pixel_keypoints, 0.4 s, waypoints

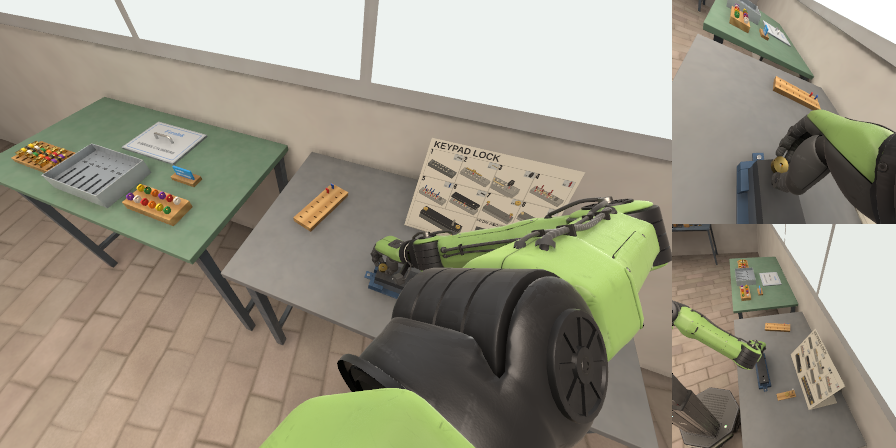R 136 121 808, 0 62 79, -54 -66 52, 22, tips 15 28 124, 24 65 125, 6 65 125, -10 40 66. Base. Head -46 52. Camera 786, 0 -62 -78

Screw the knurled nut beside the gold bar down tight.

R552536487550565510543561490t502516495i499492498m500492497r500500497
